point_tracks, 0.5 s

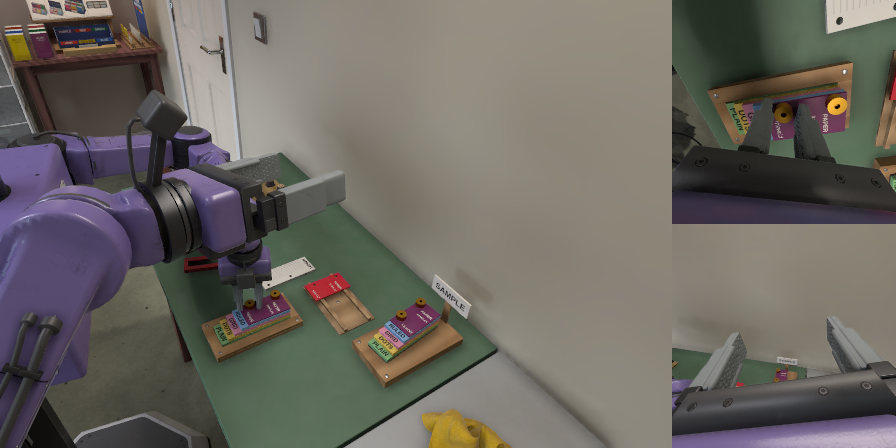R -38 -48 438, 73 -32 61, 68 28 -68, 94. L -176 157 875, -4 81 59, 98 -8 17, 27. Base. Camera 708, 4 -81 -59
0: (186.8, 211.2, 0.365)
1: (265.4, 165.7, 0.476)
2: (335.5, 188.3, 0.399)
10: (243.6, 255.2, 0.805)
11: (260.3, 299.0, 0.879)
12: (236.7, 301.5, 0.871)
base: (0.000, 0.000, 0.000)

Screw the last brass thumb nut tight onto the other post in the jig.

0: (186.7, 211.3, 0.365)
1: (265.3, 165.7, 0.476)
2: (335.5, 188.3, 0.399)
10: (243.1, 255.4, 0.804)
11: (251.9, 305.3, 0.865)
12: (245.1, 295.6, 0.885)
